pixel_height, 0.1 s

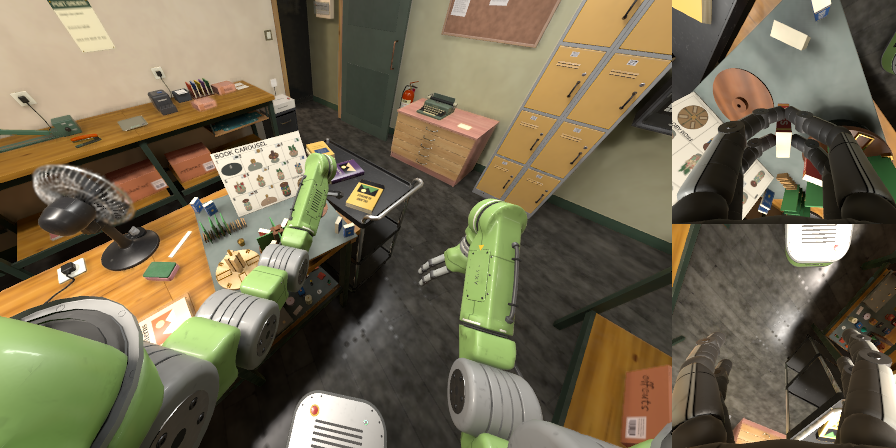R 317 581 301, 0 100 0, -98 0 17, 126, tips 18 -74 147, 18 74 147, -18 74 147, -18 -74 147. L -83 621 623, -15 96 26, -5 25 -97, 0, tips 19 7 146, 18 -6 146, -18 -15 146, -18 15 146. Base. Head 10 48. Camera 792, 0 75 67, 100 0 0

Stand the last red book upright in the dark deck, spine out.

R447280212 L314210172501500500500t500498499i500504498m500504499r500496498 B449512470
